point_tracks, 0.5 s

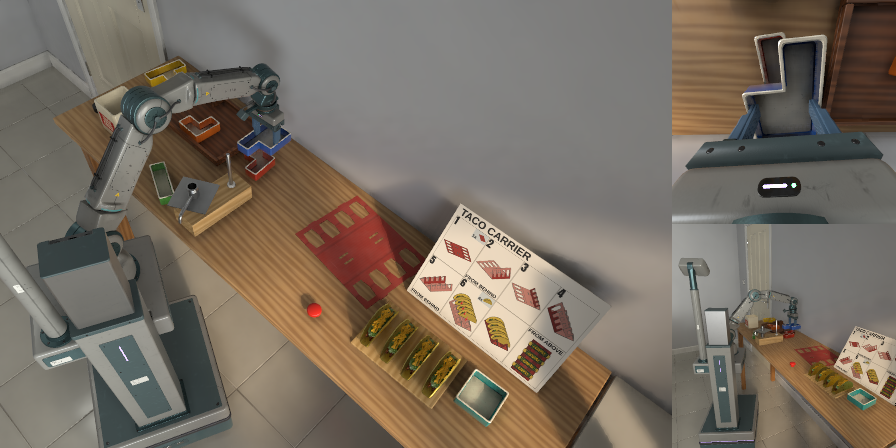R -219 -274 1683, -8 60 80, -78 -53 32, 70. Base. Camera 1300, 7 -60 -80
0: (264.4, 106.7, 1.587)
1: (276.3, 143.0, 1.668)
2: (255.1, 129.2, 1.698)
base: (0.000, 0.000, 0.000)

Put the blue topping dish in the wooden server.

0: (248.0, 90.6, 1.625)
1: (249.5, 130.6, 1.692)
2: (250.1, 110.1, 1.749)
